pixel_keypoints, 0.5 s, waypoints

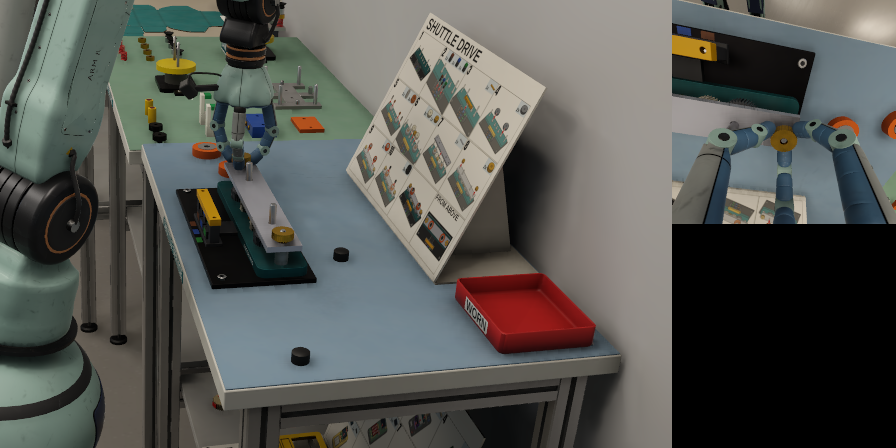R -148 -105 1623, -8 91 40, 6 -39 92, 23, tips 0 -19 146, 16 10 146, -17 11 146. Base. Camera 639, 8 -91 -40

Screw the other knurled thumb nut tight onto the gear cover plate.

R408288499396398508414398490t500516492i481489489m518487489
